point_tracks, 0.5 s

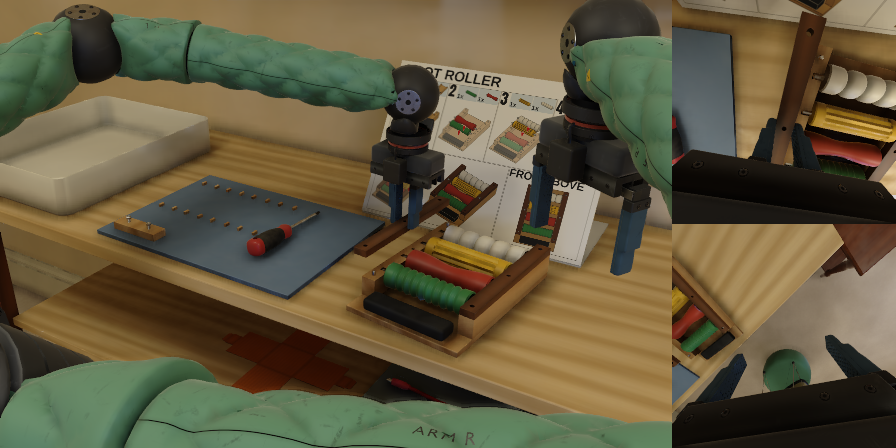R 259 14 790, 1 89 45, 47 39 -79, 110. L 113 -10 1212, 0 90 45, 78 28 -56, 23. Base. Camera 611, 0 -90 -44
0: (594.6, 129.7, 0.737)
1: (536.0, 213.2, 0.842)
2: (624.8, 263.1, 0.739)
10: (406.9, 148.1, 1.159)
11: (414.8, 220.7, 1.200)
12: (393.0, 213.5, 1.224)
base: (0.000, 0.000, 0.000)

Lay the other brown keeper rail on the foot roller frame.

0: (594.5, 129.6, 0.737)
1: (535.9, 213.1, 0.842)
2: (624.7, 263.0, 0.739)
10: (411.9, 154.6, 1.147)
11: (414.1, 225.7, 1.194)
12: (403.8, 222.3, 1.206)
base: (0.000, 0.000, -0.001)
